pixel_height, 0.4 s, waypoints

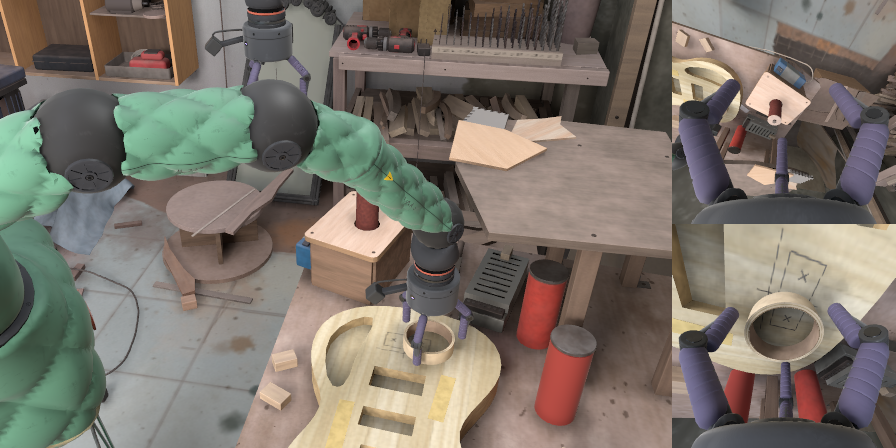R 158 751 810, 3 100 4, -57 -2 82, 102. L -116 440 1087, 0 100 0, -57 0 82, 102. Camera 812, 0 54 84, 100 0 0

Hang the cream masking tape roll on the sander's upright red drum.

R427339061500500500473 L270104372500500500500
